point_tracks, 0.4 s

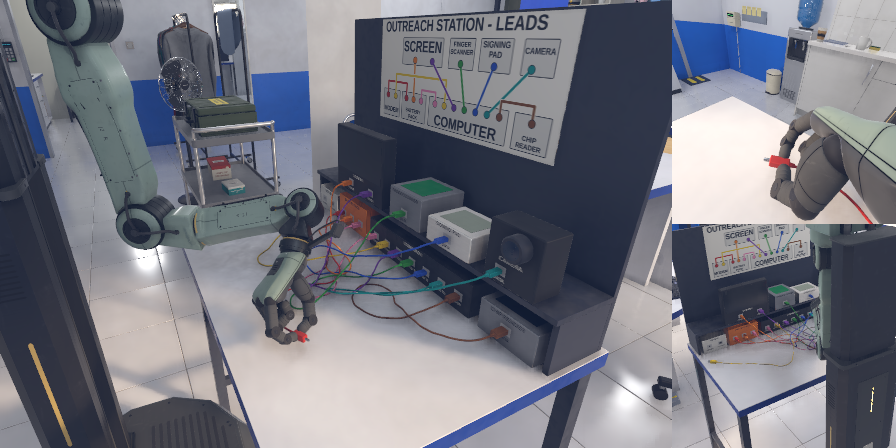R -73 218 799, 31 95 7, -75 29 -60, 0, tips 23 43 127, 30 69 130, 8 54 75, -14 52 66. Camera 566, -1 -91 -42
0: (276.1, 278.5, 0.791)
1: (300.5, 335.5, 0.805)
2: (292.1, 340.3, 0.793)
3: (0.023, 0.043, 0.127)
4: (0.030, 0.069, 0.130)
5: (0.008, 0.054, 0.075)
6: (-0.014, 0.052, 0.066)

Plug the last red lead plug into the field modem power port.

0: (273.3, 260.3, 0.830)
1: (301.4, 310.6, 0.857)
2: (295.6, 315.8, 0.841)
3: (0.027, 0.064, 0.117)
4: (0.028, 0.051, 0.118)
5: (0.008, 0.055, 0.075)
6: (-0.014, 0.052, 0.067)
